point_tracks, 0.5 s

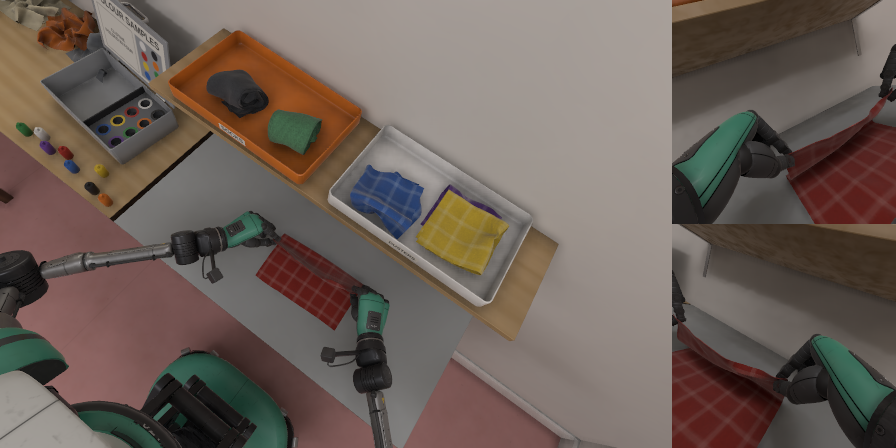R 47 170 904, -25 -24 94, 33 -93 -14, 0, tips 15 39 125, 17 53 126, 6 45 63, -10 43 56, -22 42 51. L -159 41 936, 52 27 81, -67 71 19, 0, tips 15 -40 125, 17 -53 126, 6 -45 63, -10 -43 56, -22 -42 51. Base. Camera 978, 11 -39 -91
0: (370.3, 313.3, 0.791)
1: (352.4, 294.4, 0.905)
2: (355.1, 287.2, 0.903)
3: (0.015, 0.039, 0.125)
4: (0.017, 0.053, 0.126)
5: (0.006, 0.045, 0.063)
6: (-0.010, 0.043, 0.056)
7: (-0.022, 0.042, 0.051)
10: (240.1, 226.4, 0.839)
11: (271.3, 241.4, 0.938)
12: (276.2, 236.0, 0.935)
13: (0.015, -0.040, 0.125)
14: (0.017, -0.053, 0.126)
15: (0.006, -0.045, 0.063)
16: (-0.010, -0.043, 0.056)
17: (-0.022, -0.042, 0.051)
base: (0.000, 0.000, 0.000)

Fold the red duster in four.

0: (355.7, 337.3, 0.814)
1: (341.1, 312.4, 0.927)
2: (343.7, 305.7, 0.922)
3: (0.019, 0.070, 0.111)
4: (0.023, 0.022, 0.110)
6: (-0.011, 0.042, 0.056)
10: (228.5, 250.1, 0.862)
11: (262.7, 259.7, 0.960)
12: (267.1, 254.5, 0.954)
13: (0.019, -0.072, 0.110)
14: (0.023, -0.023, 0.110)
16: (-0.011, -0.042, 0.056)
17: (-0.021, -0.042, 0.051)
